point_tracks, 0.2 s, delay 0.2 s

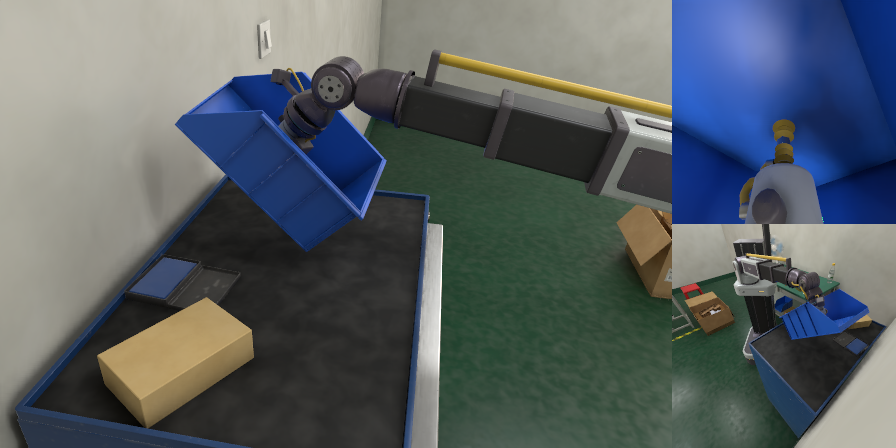R -123 -106 879, -66 53 54, 53 -19 83, 0. Camera 510, 2 -87 -50
0: (306.3, 113.7, 0.814)
1: (257.3, 160.0, 0.870)
2: (265.0, 158.9, 0.887)

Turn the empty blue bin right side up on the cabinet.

0: (290.6, 117.1, 0.855)
1: (261.6, 174.2, 0.916)
2: (269.5, 171.9, 0.931)
